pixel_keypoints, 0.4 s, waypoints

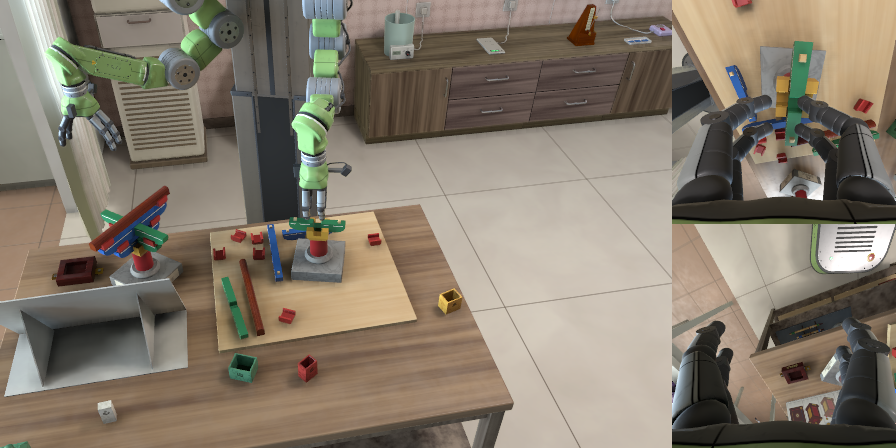R -686 -233 1719, 0 77 64, 99 10 -11, 126, tips 18 -74 147, 18 74 147, -18 74 147, -18 -74 147. L -53 -36 1561, 0 78 63, -5 63 -78, 28, tips 19 22 146, 18 -21 146, -18 -21 146, -18 22 146. Base. Camera 1937, 0 -77 -64

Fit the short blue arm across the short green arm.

R244317501231371500280377500i500500500m500500500 L470410547473477542471455549t500508501i500491501m500490501r500509501 B500500500
